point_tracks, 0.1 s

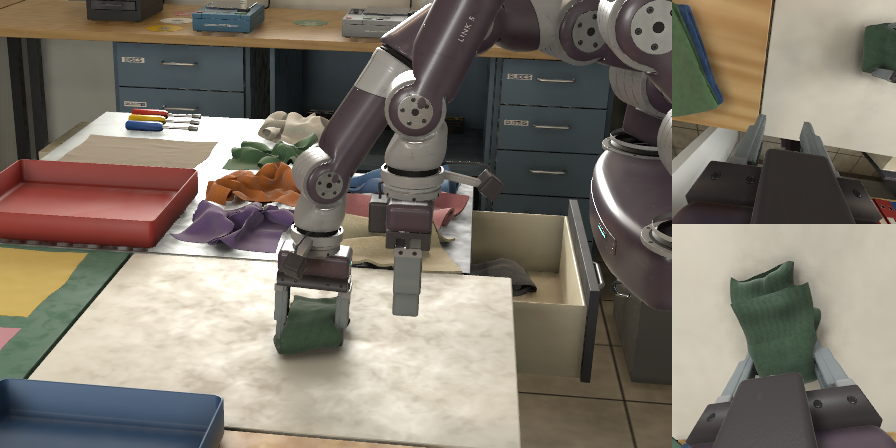R -35 147 1460, -7 93 35, 99 11 -9, 70. L 82 81 1218, -2 94 35, 12 -34 93, 50. Base. Camera 1456, 2 -94 -34
0: (315.0, 249.2, 1.418)
1: (277.3, 326.3, 1.464)
2: (342.3, 333.8, 1.456)
10: (410.6, 194.1, 1.176)
11: (407.7, 281.1, 1.251)
12: (404.4, 305.9, 1.185)
base: (0.000, 0.000, 0.000)

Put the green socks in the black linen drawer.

0: (315.6, 251.2, 1.419)
1: (278.6, 328.2, 1.465)
2: (342.4, 335.5, 1.457)
10: (410.5, 194.0, 1.177)
11: (407.6, 281.1, 1.251)
12: (404.3, 305.8, 1.185)
